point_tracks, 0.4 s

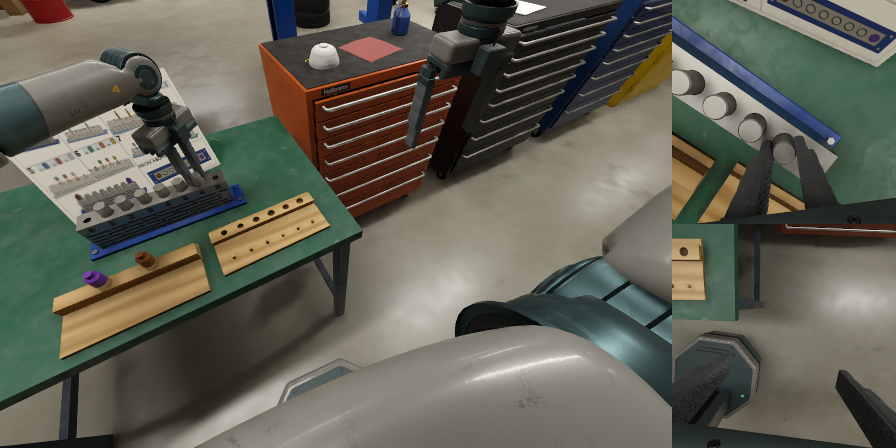R 211 -184 503, 0 60 80, 92 -31 23, 128. L -375 -126 671, 0 59 81, 29 -77 57, 26. Base. Camera 582, 0 -59 -80
0: (465.3, 65.2, 0.407)
1: (408.6, 139.7, 0.486)
2: (469.8, 123.1, 0.520)
10: (170.8, 136.9, 0.574)
11: (199.6, 170.3, 0.684)
12: (189.0, 181.8, 0.658)
base: (0.000, 0.000, 0.000)

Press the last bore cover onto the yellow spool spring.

0: (466.1, 65.2, 0.406)
1: (409.1, 139.9, 0.485)
2: (470.3, 123.3, 0.519)
10: (170.0, 135.5, 0.571)
11: (200.3, 167.9, 0.684)
12: (186.9, 182.4, 0.651)
